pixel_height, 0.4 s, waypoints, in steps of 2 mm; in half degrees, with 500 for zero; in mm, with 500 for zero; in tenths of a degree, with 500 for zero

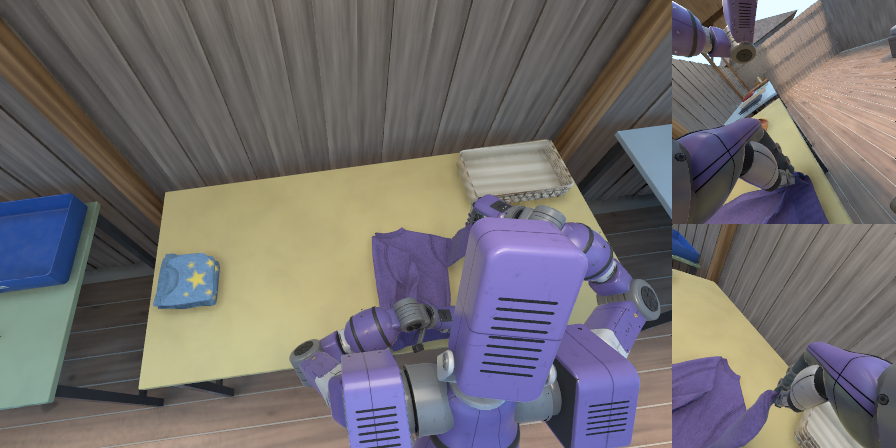R 339 898 498, -9 98 15, -51 -17 84, 0, tips 15 43 125, 22 53 126, 3 47 126, -12 47 122. L 284 1113 252, 23 97 2, -97 23 -11, 0, tips 15 -39 125, 21 -51 126, 6 -49 126, -13 -47 122. Base. Camera 1943, -5 87 49, 100 6 0

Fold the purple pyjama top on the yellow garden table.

R454224526499486500500t505535481i497478489m502489493r500501500 L448328415501500497500t504462480i498521490m499512493r500500500 B500500500
